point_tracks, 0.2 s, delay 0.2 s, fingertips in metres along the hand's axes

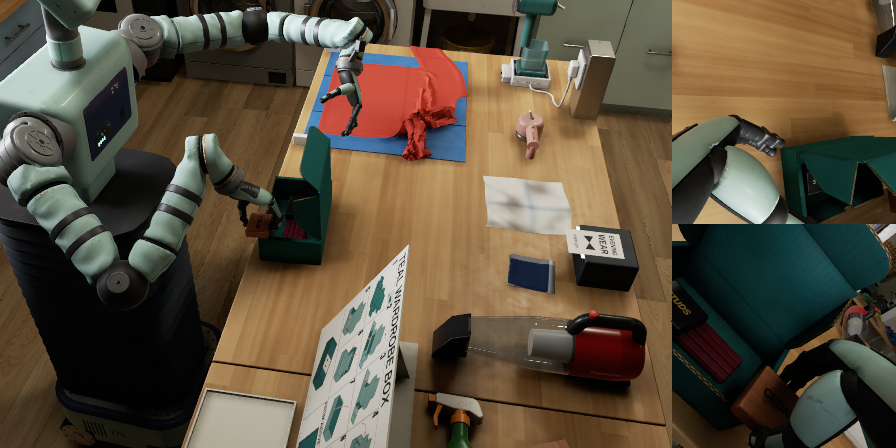R -159 -2 1425, -2 75 66, 99 8 -7, 43, tips 12 10 104, 17 65 105, 3 65 105. L -1 -251 1578, -60 71 -37, -56 -70 -44, 81, tips 13 9 103, 18 -88 105, 3 -89 105. Base. Camera 1966, 2 -74 -67
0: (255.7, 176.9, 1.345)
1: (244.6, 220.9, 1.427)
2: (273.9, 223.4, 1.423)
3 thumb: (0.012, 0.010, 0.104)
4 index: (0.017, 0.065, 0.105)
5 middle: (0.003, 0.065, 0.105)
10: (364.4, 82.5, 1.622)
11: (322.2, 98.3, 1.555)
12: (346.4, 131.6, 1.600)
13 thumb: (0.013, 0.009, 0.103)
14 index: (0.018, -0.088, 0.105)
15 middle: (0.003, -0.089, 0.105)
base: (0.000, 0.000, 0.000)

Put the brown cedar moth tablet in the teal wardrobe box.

0: (279.0, 163.6, 1.405)
1: (270.2, 206.6, 1.487)
2: (291.9, 208.4, 1.484)
3 thumb: (0.014, 0.032, 0.100)
4 index: (0.017, 0.051, 0.102)
5 middle: (0.004, 0.058, 0.103)
10: (360.8, 86.8, 1.637)
11: (329.8, 98.7, 1.541)
12: (347.7, 133.9, 1.597)
14 index: (0.018, -0.089, 0.105)
